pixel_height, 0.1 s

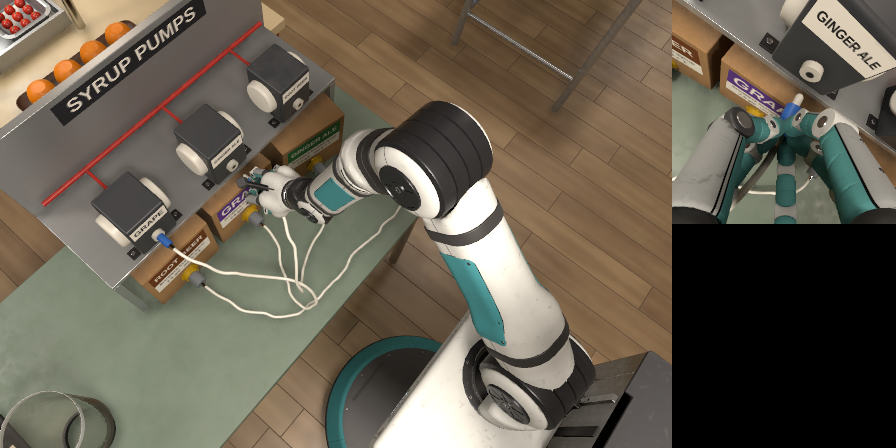R -123 1034 505, -53 72 45, 79 22 58, 7, tips 0 -12 144, 11 -4 144, 6 9 144, -5 11 145, -11 -6 145. Base. Camera 1321, 4 93 38, 100 -4 0

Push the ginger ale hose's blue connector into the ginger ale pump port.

R258184284500500500493t500501499i497501498m498497498r501494497l504505497
